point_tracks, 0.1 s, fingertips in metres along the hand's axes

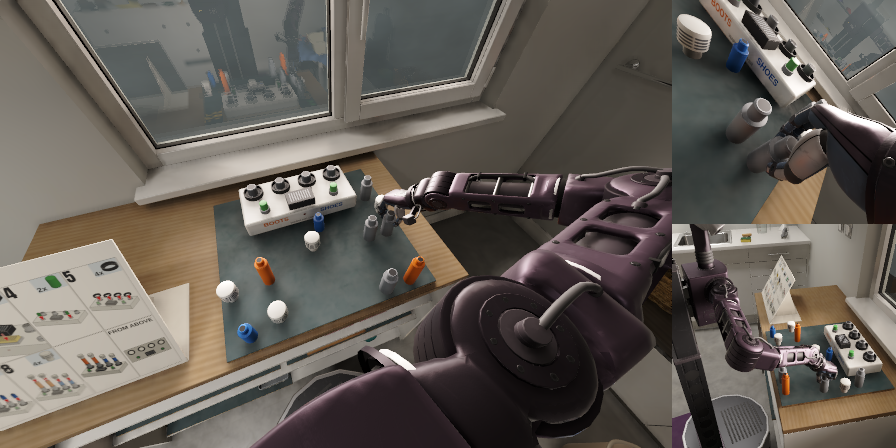R 151 -16 668, 0 61 79, -60 -63 49, 28, tips 13 17 104, 20 58 105, 6 57 104, -8 34 53, -17 33 48. Base. Head -37 51. Camera 593, 0 -61 -79
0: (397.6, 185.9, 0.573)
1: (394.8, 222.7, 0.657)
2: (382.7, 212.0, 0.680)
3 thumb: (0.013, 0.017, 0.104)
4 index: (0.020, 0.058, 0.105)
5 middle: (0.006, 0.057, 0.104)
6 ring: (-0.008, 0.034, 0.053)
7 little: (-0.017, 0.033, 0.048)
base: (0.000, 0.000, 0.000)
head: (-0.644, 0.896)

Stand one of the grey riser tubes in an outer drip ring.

0: (397.6, 185.8, 0.573)
1: (392.9, 221.0, 0.660)
2: (384.5, 213.6, 0.676)
3 thumb: (0.014, 0.036, 0.100)
4 index: (0.019, 0.044, 0.102)
5 middle: (0.005, 0.048, 0.102)
6 ring: (-0.009, 0.034, 0.051)
7 little: (-0.017, 0.033, 0.046)
